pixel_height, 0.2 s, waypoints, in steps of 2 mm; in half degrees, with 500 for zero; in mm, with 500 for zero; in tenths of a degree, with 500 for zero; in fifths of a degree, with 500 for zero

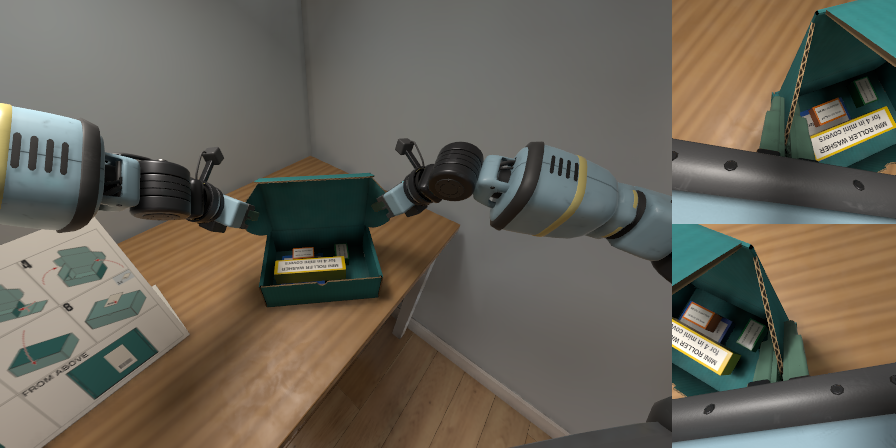R 101 350 454, -43 73 53, 73 -6 68, 2. L -188 346 415, 27 73 63, 90 5 -43, 2. Base. Head -8 42. Camera 1330, 0 67 74, 100 0 0

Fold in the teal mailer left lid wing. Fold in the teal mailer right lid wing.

R375206489501507502498 L253217490498492499498 B500500500 E499500
